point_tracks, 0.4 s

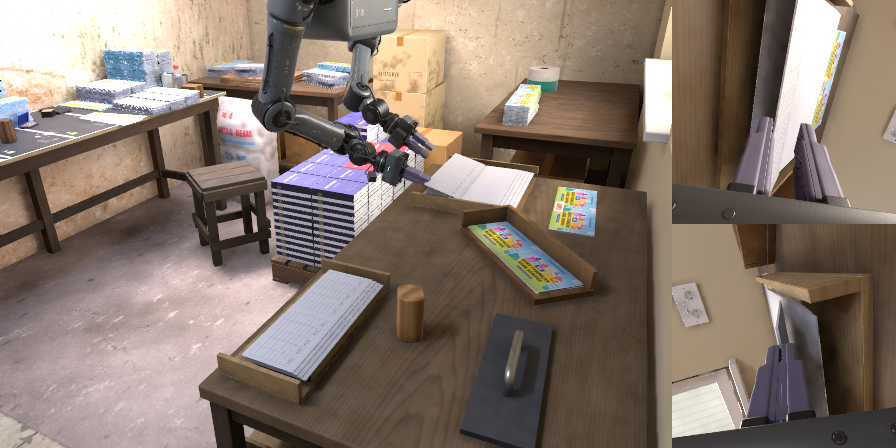R 258 -127 1545, 86 41 -31, -21 83 52, 1. L 286 -229 1670, 77 62 -15, 43 -68 -59, 22. Base. Camera 619, -3 -90 -43
0: (387.3, 163.5, 1.583)
1: (425.2, 175.9, 1.540)
2: (423.1, 182.1, 1.551)
10: (396.3, 127.0, 1.688)
11: (430.0, 144.6, 1.658)
12: (423.0, 154.7, 1.682)
base: (0.000, 0.000, 0.000)

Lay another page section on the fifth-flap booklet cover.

0: (387.3, 163.6, 1.582)
1: (425.9, 174.0, 1.536)
2: (422.3, 184.5, 1.555)
10: (396.2, 127.0, 1.688)
11: (430.0, 144.6, 1.658)
12: (423.0, 154.7, 1.682)
